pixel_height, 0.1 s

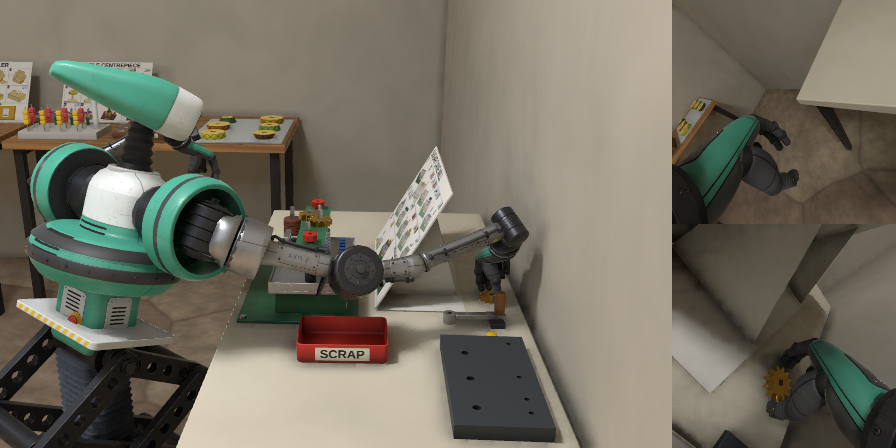R 344 676 1499, 16 99 5, -17 -2 99, 61, tips 15 10 125, 24 87 126, 6 85 125, -10 40 65, -21 39 59. L -370 576 2010, 0 100 0, -67 0 -75, 38, tips 16 -20 124, 24 -73 126, 6 -73 125, -10 -40 66, -22 -40 59. Base. Camera 692, 0 33 95, 100 0 0

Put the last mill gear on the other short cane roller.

R490292015500500500503t500496500i500498500m500502500r500500501l500500501 L203184115t500500500m500500500r500500500l500500500 B500500500
